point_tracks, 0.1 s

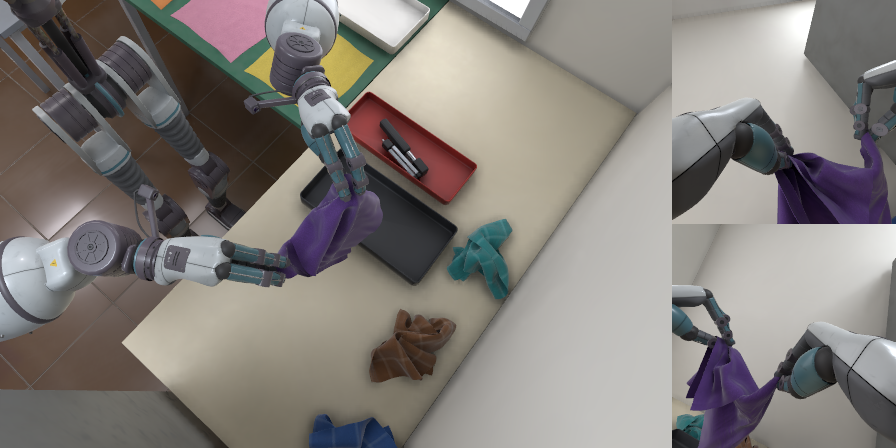R -94 67 716, 83 20 52, 52 4 -85, 0, tips 19 50 153, 31 63 155, 6 62 154. L 18 -58 723, 38 91 14, -21 -7 98, 0, tips 20 -48 154, 31 -63 155, 6 -62 155. Base. Camera 1047, 0 -34 -94
0: (197.3, 253.3, 0.653)
1: (271.3, 265.6, 0.724)
2: (276.7, 267.1, 0.707)
3: (0.019, 0.050, 0.153)
4: (0.031, 0.063, 0.155)
5: (0.006, 0.062, 0.154)
10: (317.1, 112.7, 0.706)
11: (345.3, 185.8, 0.733)
12: (348.2, 185.6, 0.713)
13: (0.020, -0.048, 0.154)
14: (0.031, -0.063, 0.155)
15: (0.006, -0.062, 0.155)
base: (0.000, 0.000, 0.000)

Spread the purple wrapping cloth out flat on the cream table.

0: (188.9, 247.1, 0.630)
1: (266.9, 263.8, 0.696)
2: (272.2, 264.2, 0.679)
3: (0.023, 0.069, 0.147)
4: (0.029, 0.049, 0.149)
5: (0.006, 0.057, 0.152)
10: (318.2, 113.0, 0.716)
11: (345.0, 184.8, 0.749)
12: (348.2, 185.2, 0.729)
13: (0.023, -0.070, 0.147)
14: (0.029, -0.049, 0.150)
15: (0.006, -0.055, 0.152)
